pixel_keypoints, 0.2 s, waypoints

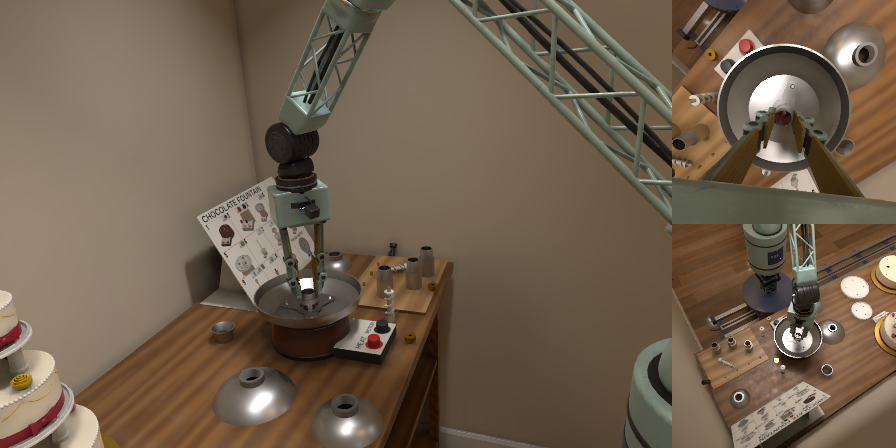R -66 143 1178, 7 94 33, -95 17 -28, 35. Camera 665, -7 -94 -33

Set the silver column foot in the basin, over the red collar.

R466519500484586502457595498
